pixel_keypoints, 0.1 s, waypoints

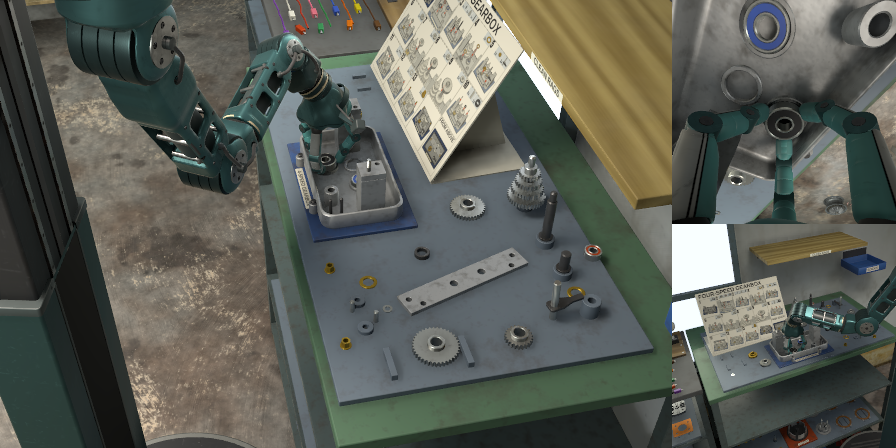R -20 -123 1695, 2 75 67, -98 15 -14, 34, tips 0 -25 152, 23 13 152, -22 13 152. Base. Camera 1941, -1 -75 -66

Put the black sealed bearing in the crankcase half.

R487321500504398500472404500t500498500i501501500m499501500 B501500500
